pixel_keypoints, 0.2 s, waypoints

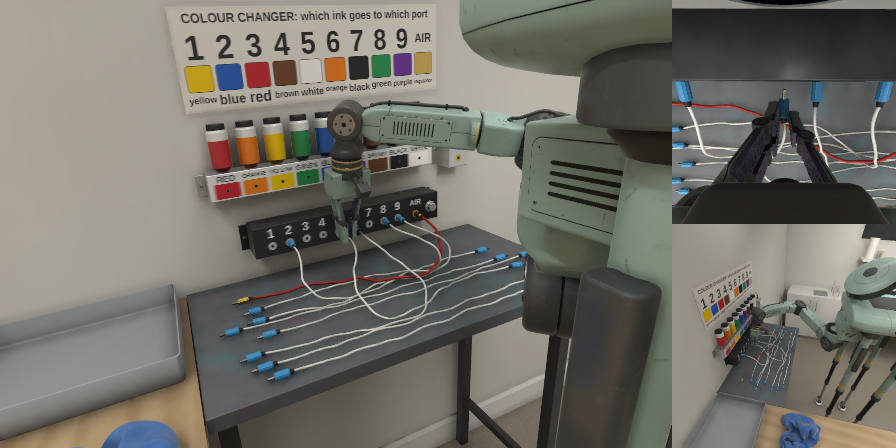R 25 17 877, 2 89 46, 92 -20 35, 12. Base. Camera 416, -8 -94 -33

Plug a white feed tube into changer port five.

R510435502506511505514508500 B500500500
